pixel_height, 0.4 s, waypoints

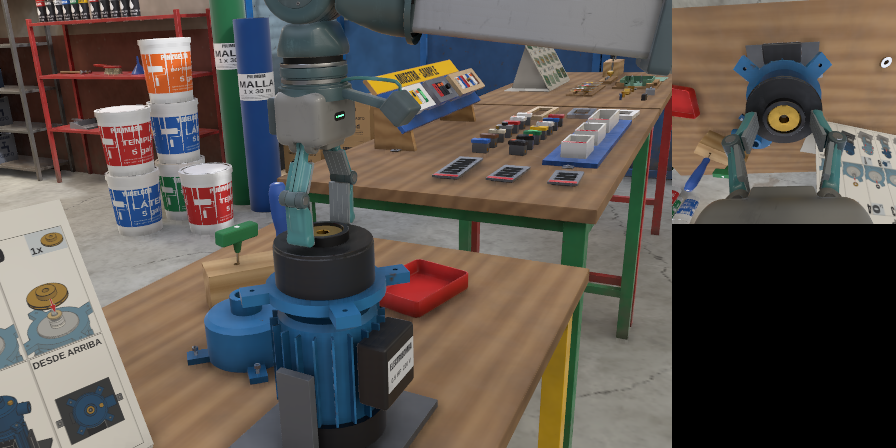R -24 199 609, 0 100 0, -51 0 -86, 67. Base. Camera 451, -2 31 95, 100 5 0

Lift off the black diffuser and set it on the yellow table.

R321222252500500500477 B500500500
